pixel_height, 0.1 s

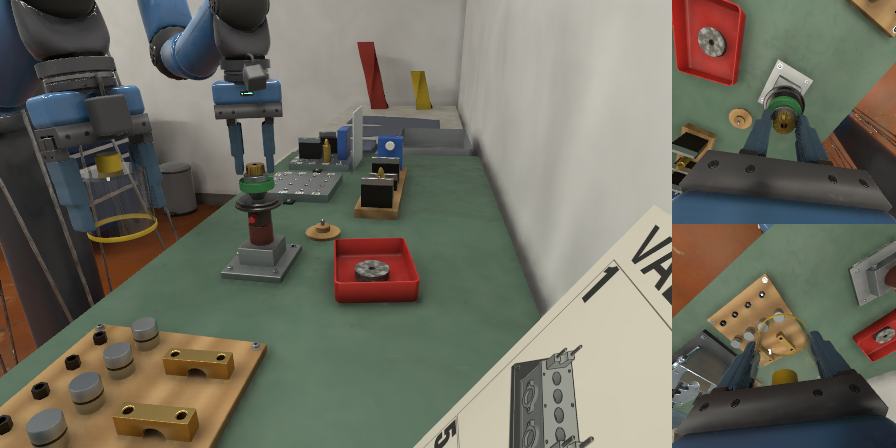R -239 160 447, 12 99 -8, 57 0 82, 71. L -128 168 655, 0 100 0, -99 0 -12, 35. Camera 340, -1 38 92, 100 2 0

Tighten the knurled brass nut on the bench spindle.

R119206180500500500488 L254163172500500500481
